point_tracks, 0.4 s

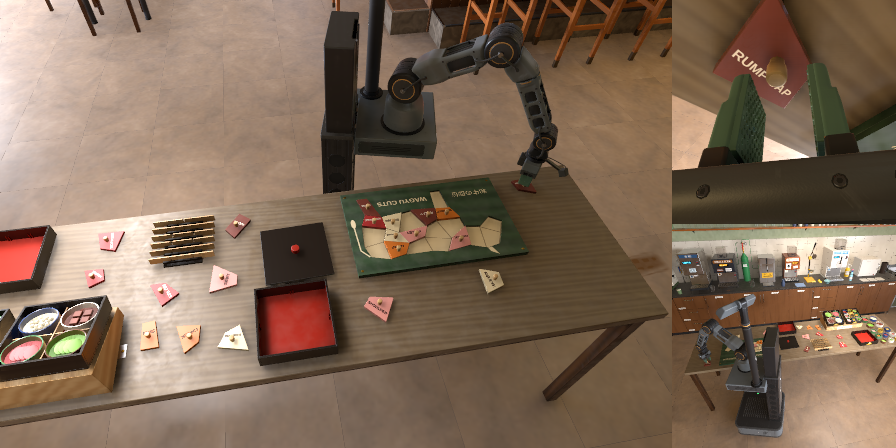R 674 -161 1572, 0 63 77, -51 66 -54, 32. Base. Camera 1148, 0 -64 -77
0: (537.0, 151.9, 1.479)
1: (527.1, 173.2, 1.586)
2: (523.1, 182.1, 1.558)
base: (0.000, 0.000, 0.000)

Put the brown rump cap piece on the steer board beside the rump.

0: (536.5, 157.1, 1.499)
1: (526.4, 178.9, 1.603)
2: (523.2, 185.9, 1.580)
